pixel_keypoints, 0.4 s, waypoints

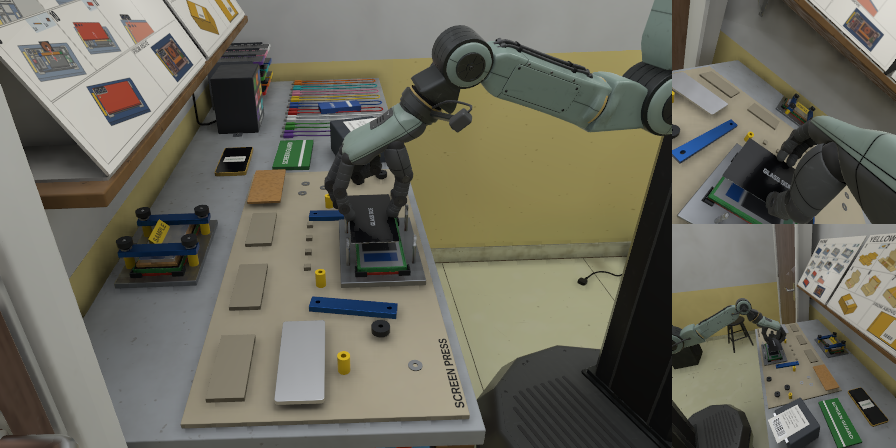R 55 -26 851, 1 86 51, -100 0 4, 50, tips 19 22 148, 31 89 150, 9 93 150, -13 51 68. Base. Camera 504, -3 -86 -50

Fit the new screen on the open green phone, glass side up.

R541402528557503527522503526t501512498i500495499m499493499r500499501 B500500500
